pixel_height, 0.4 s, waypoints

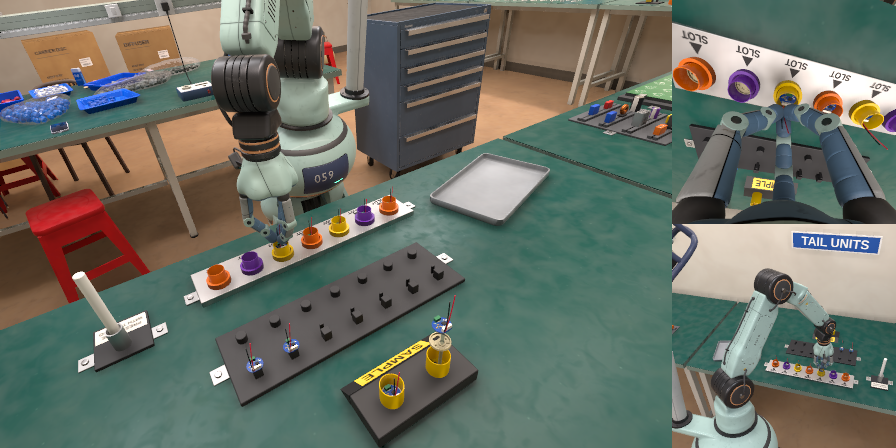R -135 374 518, -1 100 -2, 97 2 25, 1, tips 0 -9 146, 6 4 147, -8 4 147. Base. Camera 439, -5 57 82, 100 9 0

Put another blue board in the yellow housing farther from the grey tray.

R278234063500500500499t500501499i498500499m501499500 B500500500
